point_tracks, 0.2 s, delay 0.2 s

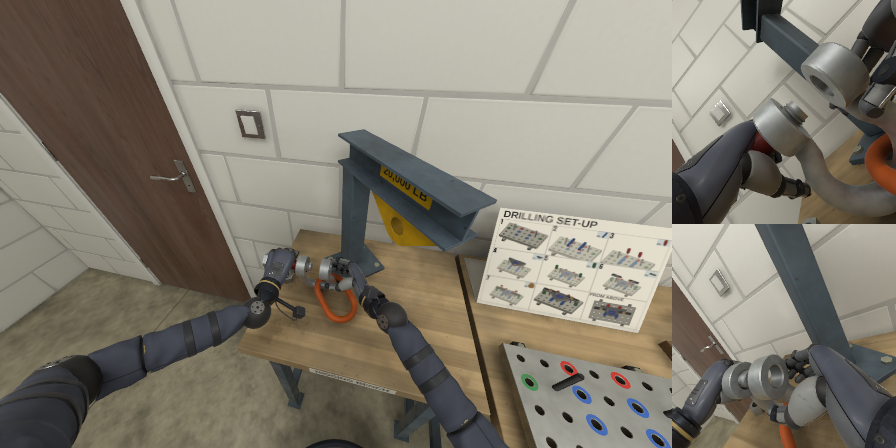R -27 149 667, -90 8 42, 21 -77 60, 46, tips 15 16 124, 21 77 125, 4 78 125, -12 78 122, -28 80 109. L -133 105 730, 12 -8 99, -25 96 11, 16, tips 26 -7 127, 20 -39 66, 5 -37 67, -10 -31 67, -20 -30 67. Base. Camera 646, 0 -77 -64
0: (364.5, 273.7, 0.616)
1: (323.2, 283.6, 0.647)
2: (328.5, 263.4, 0.687)
3: (0.015, 0.016, 0.124)
4: (0.021, 0.077, 0.125)
5: (0.004, 0.078, 0.125)
6: (-0.012, 0.078, 0.122)
7: (-0.028, 0.080, 0.109)
10: (280.8, 265.0, 0.611)
11: (292.8, 260.5, 0.732)
12: (295.3, 249.9, 0.728)
13: (0.026, -0.007, 0.127)
14: (0.020, -0.039, 0.066)
15: (0.005, -0.037, 0.067)
16: (-0.010, -0.031, 0.067)
17: (-0.020, -0.030, 0.067)
base: (0.000, 0.000, 0.000)

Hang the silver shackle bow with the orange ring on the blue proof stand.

0: (364.7, 273.8, 0.616)
1: (323.8, 281.9, 0.650)
2: (328.2, 265.0, 0.683)
3: (0.015, 0.021, 0.124)
4: (0.021, 0.072, 0.125)
5: (0.004, 0.073, 0.125)
6: (-0.012, 0.073, 0.122)
7: (-0.028, 0.075, 0.109)
10: (280.9, 264.2, 0.610)
11: (292.8, 260.0, 0.730)
12: (295.2, 250.0, 0.727)
13: (0.027, -0.010, 0.127)
14: (0.020, -0.041, 0.059)
15: (0.005, -0.039, 0.058)
16: (-0.010, -0.033, 0.061)
17: (-0.019, -0.031, 0.061)
